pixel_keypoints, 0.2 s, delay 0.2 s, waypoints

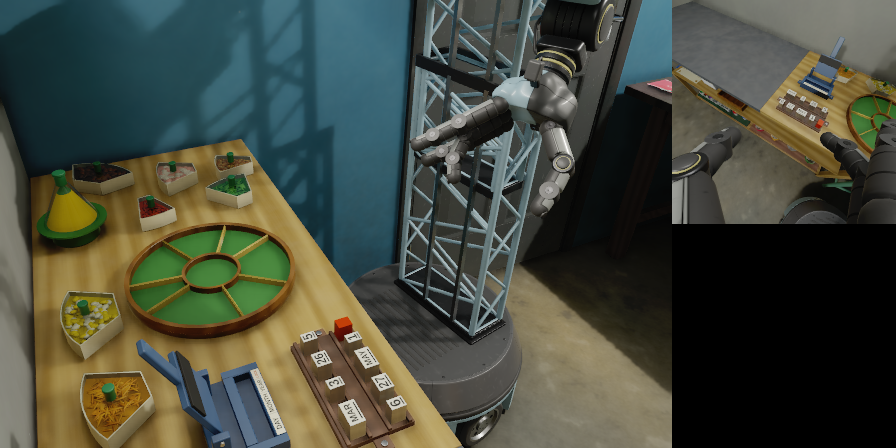R 227 -56 824, -46 88 -9, -80 -37 47, 107, tips 0 -70 176, 30 123 159, 0 60 178, -30 123 159. Camera 1525, 0 -83 -56

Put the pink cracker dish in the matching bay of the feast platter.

R609334556595450568544415556t500513500i500502498m500481500r500502498
